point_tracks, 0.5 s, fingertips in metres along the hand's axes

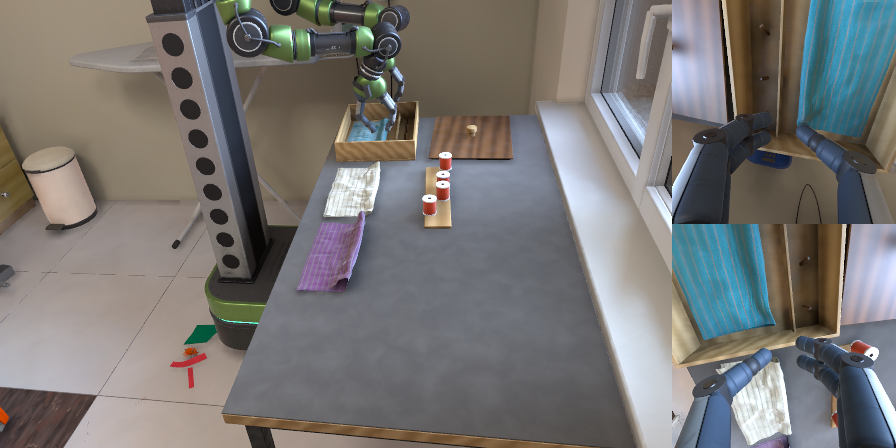R 123 -273 1516, 29 82 50, 94 -14 -32, 26, tips 0 -22 146, 12 21 147, -12 21 146. L 166 -393 1689, 29 81 50, -94 14 32, 27, tips 0 22 145, 12 -21 146, -12 -21 146. Base. Camera 729, -11 -83 -55
0: (368.0, 84.3, 1.456)
1: (371.2, 126.6, 1.523)
2: (387.2, 123.3, 1.509)
3 thumb: (0.000, -0.022, 0.146)
4 index: (0.012, 0.021, 0.147)
5 middle: (-0.012, 0.021, 0.146)
10: (378.6, 59.1, 1.628)
11: (381.1, 98.0, 1.696)
12: (395.6, 94.8, 1.681)
13 thumb: (0.000, 0.022, 0.145)
14 index: (0.012, -0.021, 0.146)
15 middle: (-0.012, -0.021, 0.146)
base: (0.000, 0.000, 0.000)

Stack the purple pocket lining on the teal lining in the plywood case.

0: (367.9, 84.6, 1.455)
1: (371.2, 126.9, 1.522)
2: (387.1, 123.7, 1.507)
4 index: (0.012, 0.022, 0.147)
10: (378.5, 59.2, 1.627)
11: (381.1, 98.1, 1.694)
12: (395.6, 94.9, 1.680)
base: (0.000, -0.100, -0.001)
